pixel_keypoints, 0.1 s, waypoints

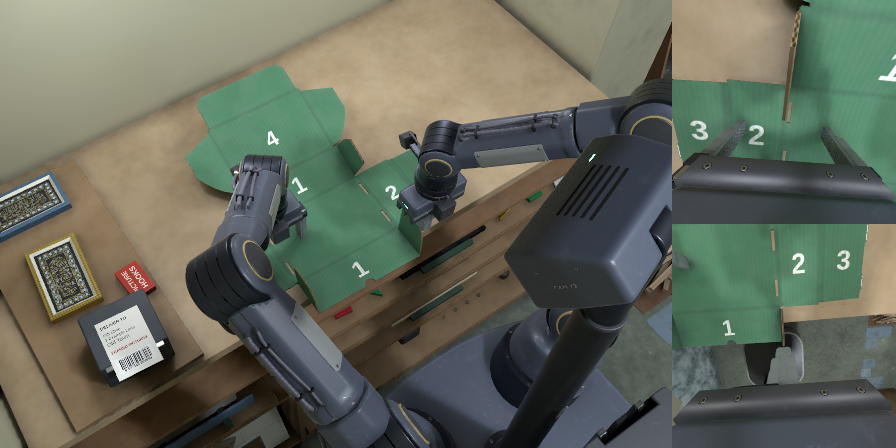R 158 -3 1365, -3 50 86, 83 -47 30, 0. L -119 42 1440, 0 54 84, 84 -46 30, 109. Base. Camera 1239, -1 -55 -83

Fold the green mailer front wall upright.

R600461508585519508596509509 L434488512468518512408567509 B500500500
